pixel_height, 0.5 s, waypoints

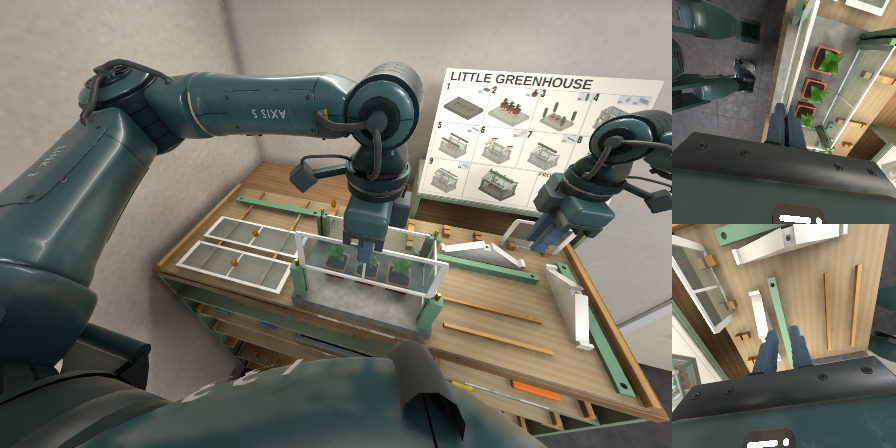R 393 344 306, 0 100 0, -28 0 -96, 18. L 45 281 227, 0 100 0, 28 0 96, 2. Base. Camera 490, 0 70 72, 100 0 0

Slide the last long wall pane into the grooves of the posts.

R536240146 L362266171500500500498 B500500500
